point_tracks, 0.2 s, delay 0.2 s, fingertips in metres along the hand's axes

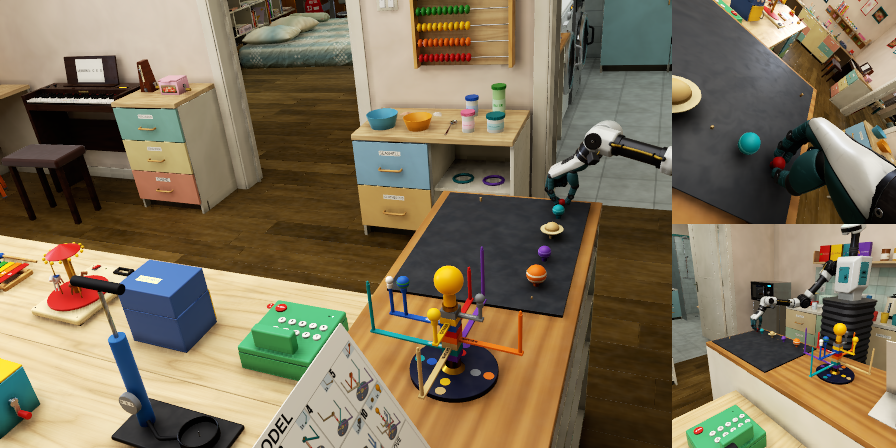R 649 -71 1797, 13 88 46, -89 -10 44, 13, tips 15 30 124, 24 58 126, 6 58 125, -10 40 64, -21 39 58. Base. Camera 894, -13 -88 -46
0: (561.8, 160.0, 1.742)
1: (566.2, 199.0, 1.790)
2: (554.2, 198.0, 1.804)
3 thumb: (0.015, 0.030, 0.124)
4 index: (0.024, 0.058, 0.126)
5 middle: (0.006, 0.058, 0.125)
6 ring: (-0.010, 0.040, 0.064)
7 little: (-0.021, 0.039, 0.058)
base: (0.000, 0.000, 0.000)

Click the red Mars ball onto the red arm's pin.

0: (562.3, 151.9, 1.730)
1: (564.3, 191.2, 1.781)
2: (556.9, 190.6, 1.790)
3 thumb: (0.018, 0.057, 0.114)
4 index: (0.021, 0.043, 0.120)
5 middle: (0.005, 0.046, 0.119)
6 ring: (-0.009, 0.040, 0.060)
7 little: (-0.020, 0.040, 0.055)
